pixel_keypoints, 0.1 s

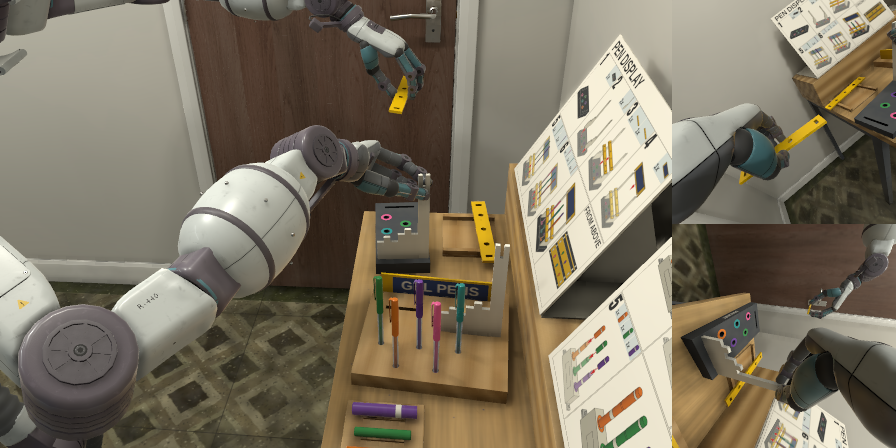R 141 -61 1151, 89 38 26, -2 -54 84, 1, tips 22 46 153, 30 67 154, 6 67 155. L 121 -299 1497, 18 84 52, -93 -2 36, 21, tips 26 -67 146, 30 -109 154, 6 -107 155. Base. Camera 769, -6 -83 -56

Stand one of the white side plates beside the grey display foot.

R519405500580450502579443498t500499500i500500500m500500500 L545223500547302498558300502t499488494i500507500m501507499 B500500500
